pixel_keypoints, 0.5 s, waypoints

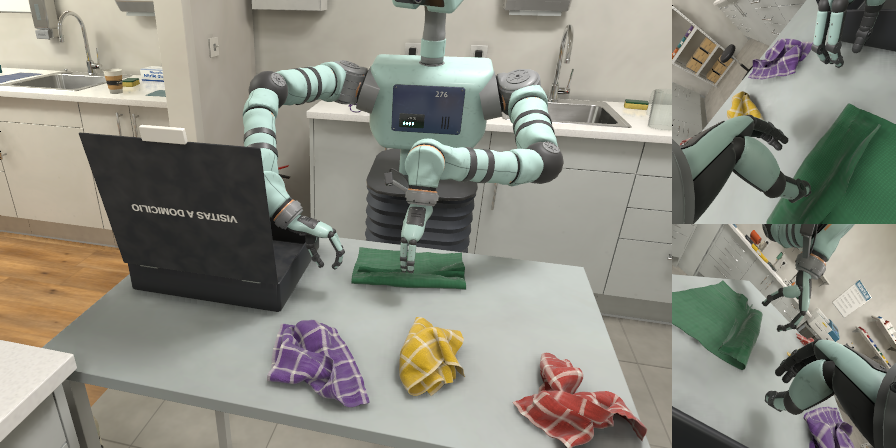R -17 80 1068, 23 91 33, 90 -7 -44, 22, tips 13 22 104, 18 57 105, 3 57 105. L 154 68 1075, 6 77 64, 26 -63 73, 56, tips 13 -5 104, 18 -74 106, 4 -73 105. Base. Camera 598, 1 -90 -43

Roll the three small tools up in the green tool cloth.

Rt500499500i500500500m501501500 L574502548570555538570589528t500500500i500500500m500500500 B500500500
